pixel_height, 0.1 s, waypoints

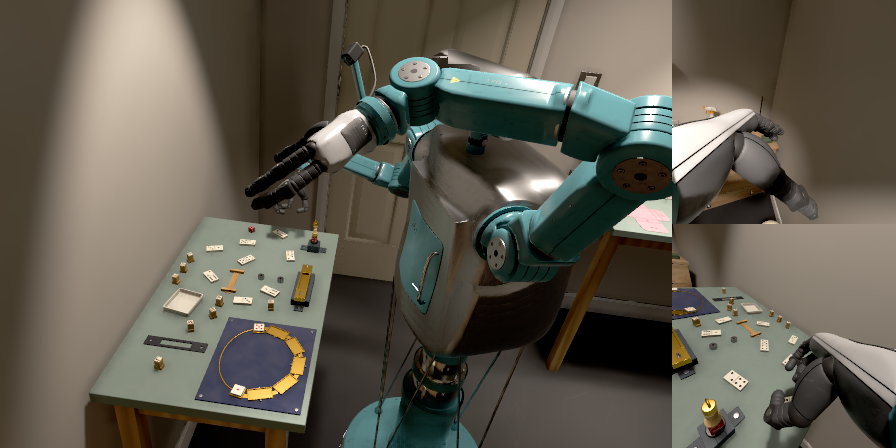R -65 771 1277, 12 90 -41, -96 0 -28, 21, tips 17 22 106, 17 72 107, 6 43 74. L -58 281 564, -80 59 11, 16 2 99, 96, tips 15 12 123, 21 -106 124, 4 -106 125. Base. Camera 863, 5 52 85, 100 -9 0

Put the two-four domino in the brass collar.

R290214094499500501500t500500500i499500500m500501501 L271172583500500500500 B509512533
